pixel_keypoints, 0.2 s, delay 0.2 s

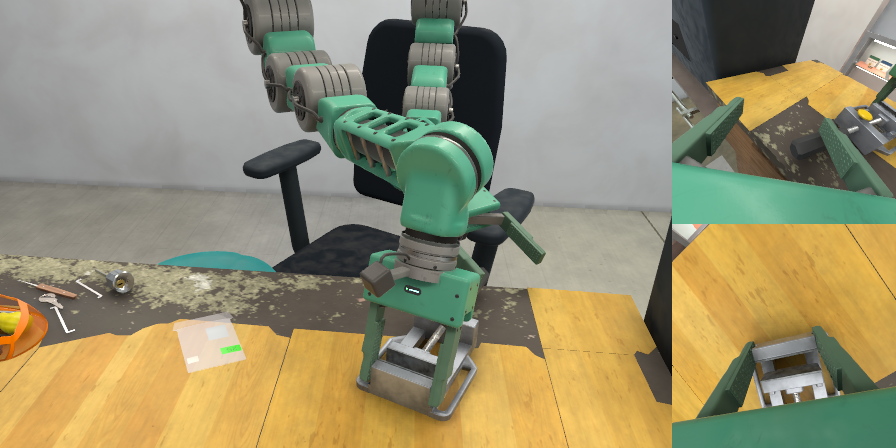R 72 178 691, -17 97 15, -86 -22 45, 72. L 239 55 879, 47 65 -60, -87 22 -45, 103. Base. Camera 496, 0 -89 -45

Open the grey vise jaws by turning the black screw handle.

R583590507597763512531725505 L655504483675609480740571483 B500500500
